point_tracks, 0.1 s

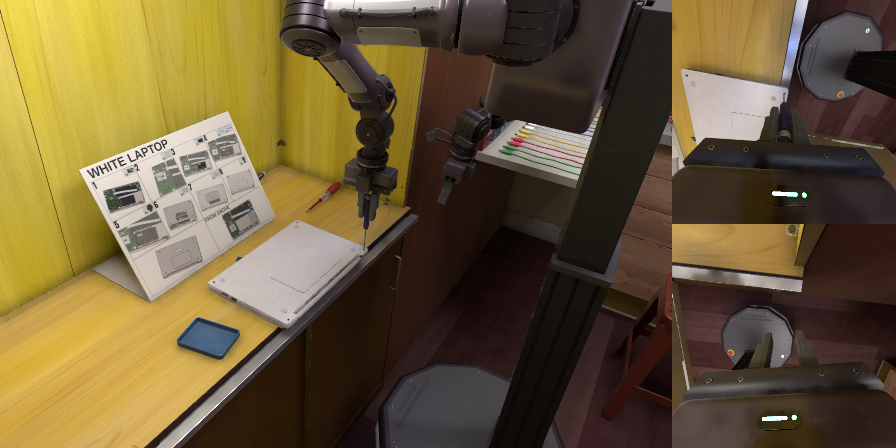R 287 -74 1373, -21 79 58, 38 -48 79, 32. L 72 -25 1200, -5 84 53, 89 28 -36, 15. Base. Camera 1501, 5 -84 -54
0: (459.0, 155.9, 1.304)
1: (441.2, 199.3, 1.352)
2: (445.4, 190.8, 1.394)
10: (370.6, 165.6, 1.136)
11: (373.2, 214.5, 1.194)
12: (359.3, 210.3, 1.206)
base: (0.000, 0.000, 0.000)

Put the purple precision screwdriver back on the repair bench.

0: (458.8, 155.9, 1.304)
1: (441.0, 199.3, 1.353)
2: (445.2, 190.8, 1.394)
10: (370.8, 162.4, 1.130)
11: (370.4, 210.7, 1.191)
12: (362.5, 208.3, 1.198)
